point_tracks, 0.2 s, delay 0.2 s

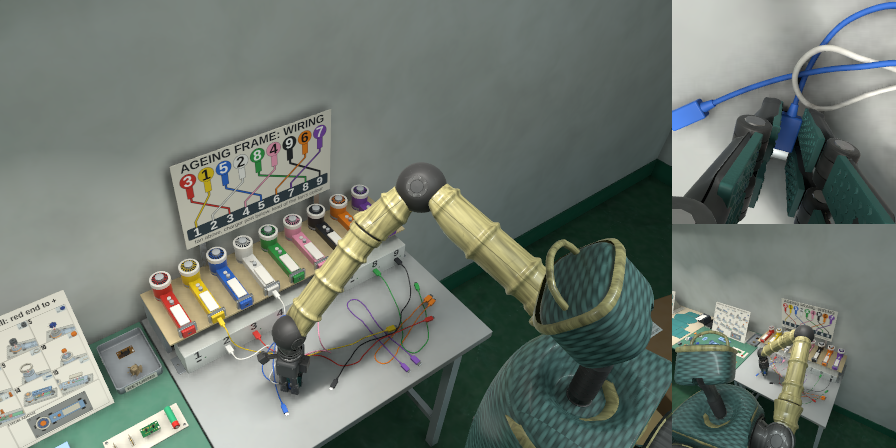R -122 437 1643, -3 73 68, 26 -65 71, 15. Camera 1464, 2 -73 -68
0: (289.4, 357.5, 1.561)
1: (288.4, 388.3, 1.630)
2: (292.4, 377.5, 1.655)

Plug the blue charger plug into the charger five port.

0: (297.3, 357.9, 1.557)
1: (297.3, 386.2, 1.632)
2: (298.9, 379.9, 1.647)
